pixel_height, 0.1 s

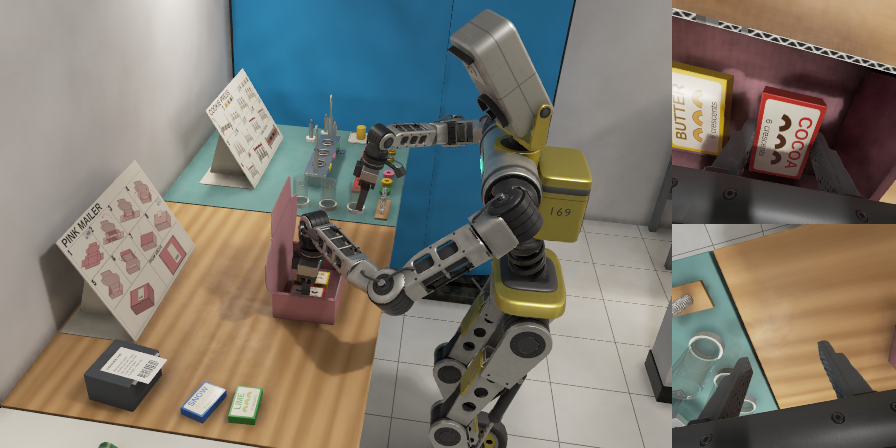R 105 978 1732, -21 98 4, -16 0 -99, 70. L -41 1065 1393, -8 100 1, -15 0 -99, 55. Base. Camera 1099, 2 52 85, 100 -3 0

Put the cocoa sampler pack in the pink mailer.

L306296021500500500498 B500500500
